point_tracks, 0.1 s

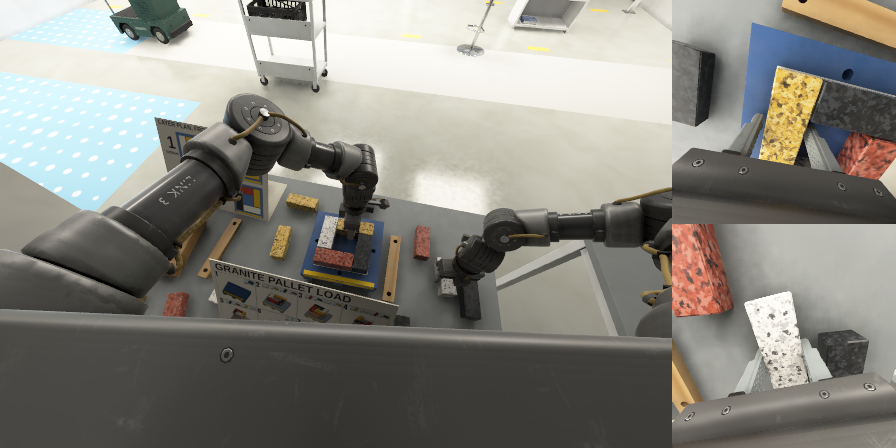R 353 179 722, 0 52 86, 100 8 -5, 45. L 56 14 757, 1 52 85, -19 84 -51, 58. Base. Camera 731, 0 -52 -86
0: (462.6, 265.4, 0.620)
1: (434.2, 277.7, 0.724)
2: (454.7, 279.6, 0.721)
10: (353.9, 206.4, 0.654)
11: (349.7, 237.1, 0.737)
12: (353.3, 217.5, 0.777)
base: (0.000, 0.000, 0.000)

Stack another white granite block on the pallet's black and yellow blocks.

0: (462.7, 265.3, 0.619)
1: (435.9, 277.7, 0.723)
2: (453.3, 279.3, 0.720)
10: (353.8, 206.4, 0.654)
11: (349.6, 237.1, 0.737)
12: (353.3, 217.6, 0.777)
